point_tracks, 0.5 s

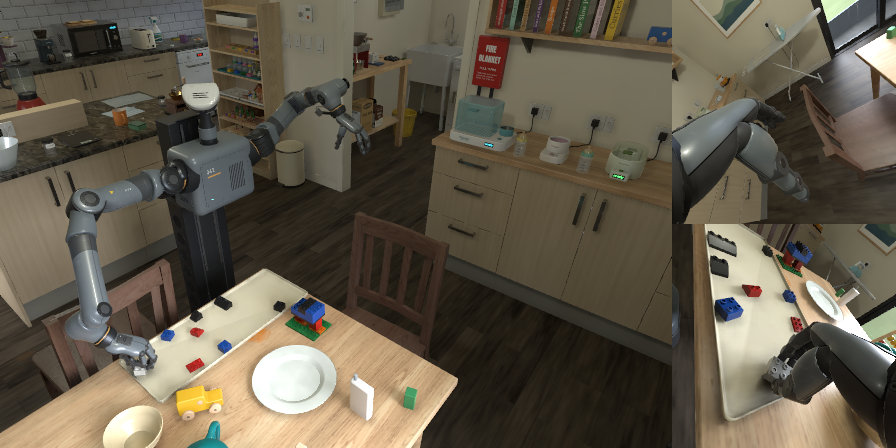R -589 422 1370, 1 85 53, 99 -7 10, 25, tips 16 26 123, 25 68 124, 6 68 124, -13 40 64. L 58 -294 1774, 1 86 52, -91 -21 36, 96, tips 17 13 122, 29 -106 123, 6 -107 125, -18 -107 121. Base. Camera 1106, 0 -85 -52
0: (130.0, 334.2, 1.307)
1: (132.0, 363.6, 1.368)
2: (147.5, 362.2, 1.372)
3: (0.016, 0.026, 0.123)
4: (0.025, 0.068, 0.124)
5: (0.006, 0.068, 0.124)
6: (-0.013, 0.040, 0.064)
10: (350.2, 117.7, 1.711)
11: (336.4, 145.5, 1.795)
12: (363.7, 150.0, 1.753)
13: (0.017, 0.013, 0.122)
14: (0.029, -0.106, 0.123)
15: (0.006, -0.107, 0.125)
16: (-0.018, -0.107, 0.121)
base: (0.000, 0.000, 0.000)

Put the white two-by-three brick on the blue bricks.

0: (127.3, 325.9, 1.290)
1: (132.0, 355.8, 1.351)
2: (142.6, 354.8, 1.354)
3: (0.022, 0.064, 0.107)
4: (0.023, 0.048, 0.118)
5: (0.006, 0.050, 0.116)
6: (-0.013, 0.040, 0.058)
10: (350.2, 117.7, 1.712)
11: (336.4, 145.4, 1.795)
12: (363.7, 150.0, 1.753)
